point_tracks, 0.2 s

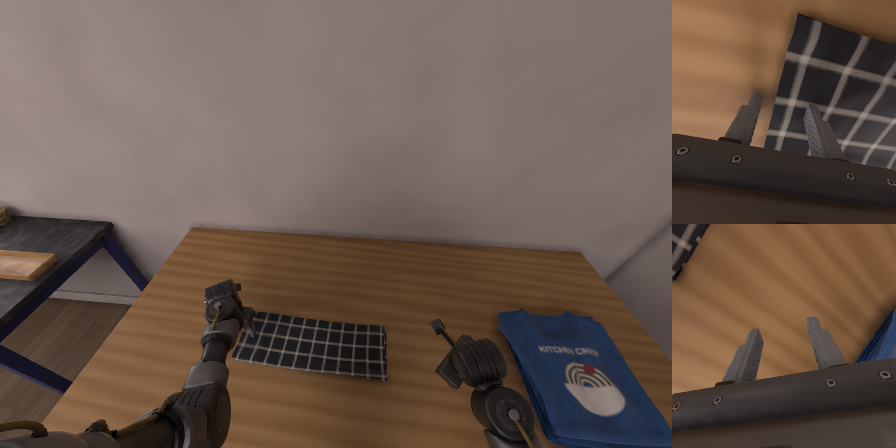R 294 358 679, 11 45 88, 70 -67 26, 50. L -303 357 858, 7 76 65, 99 4 -15, 48. Base. Head 7 41. Camera 1649, 0 -75 -66
0: (462.0, 360.0, 0.573)
1: (439.1, 370.2, 0.670)
2: (454.9, 348.8, 0.688)
10: (231.7, 311.2, 0.780)
11: (253.3, 331.7, 0.852)
12: (234.0, 329.6, 0.863)
base: (0.000, 0.000, 0.000)
head: (0.122, 0.721)

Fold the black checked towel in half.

0: (462.0, 359.8, 0.574)
1: (439.1, 370.1, 0.671)
2: (454.9, 348.7, 0.689)
10: (232.1, 311.4, 0.781)
11: (253.7, 331.9, 0.854)
12: (234.3, 329.8, 0.864)
